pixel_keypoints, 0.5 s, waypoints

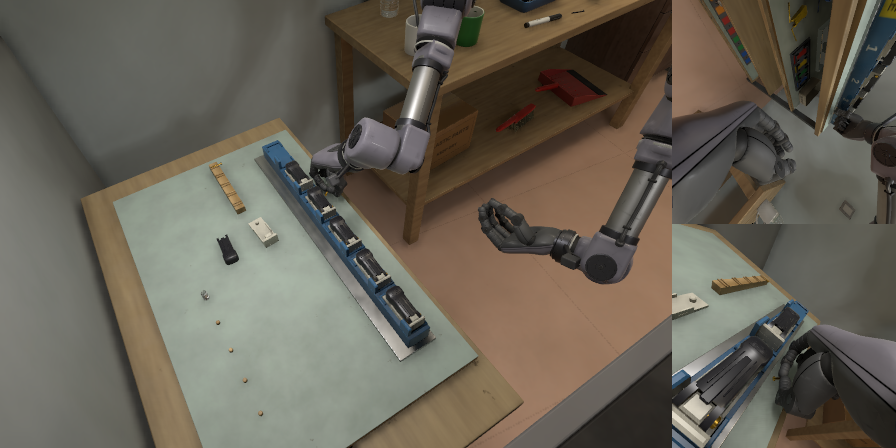R -16 -74 936, 0 62 78, -64 -60 48, 0, tips 15 40 108, 21 51 110, 5 44 67, -12 41 59, -27 38 54. L 308 -31 853, -59 -79 15, 46 -49 -74, 10, tips 15 -34 124, 22 -59 125, 5 -59 125, -12 -60 122, -31 -61 110. Base. Camera 707, -5 -62 -78

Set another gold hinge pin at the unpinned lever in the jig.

R488337418493413426486406427t501503498i500496498m500500499r500500500l500499500 L691547500656471503647480497t500500500i500500499m500501499r500500500l500499500
